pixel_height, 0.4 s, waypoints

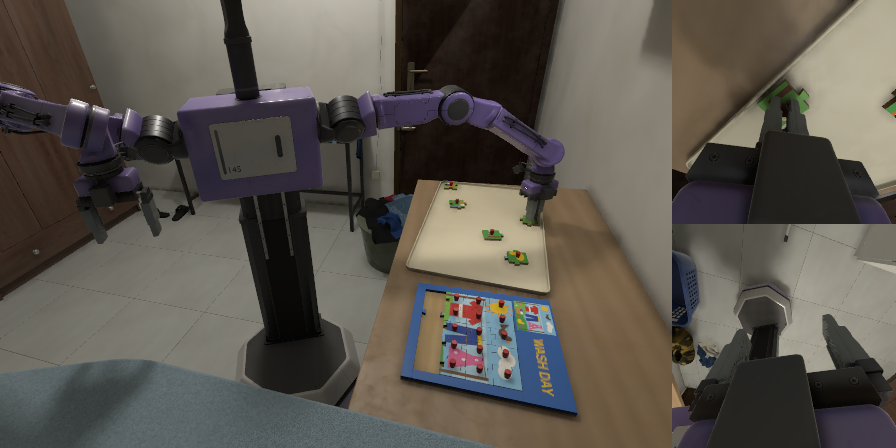R -436 354 629, 0 100 0, -99 0 -15, 94. L 590 621 1047, 0 100 0, -97 0 -23, 11. Base. Camera 649, -3 50 86, 100 7 0

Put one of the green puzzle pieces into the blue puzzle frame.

R128231295 L530207066500486500489 B500500500
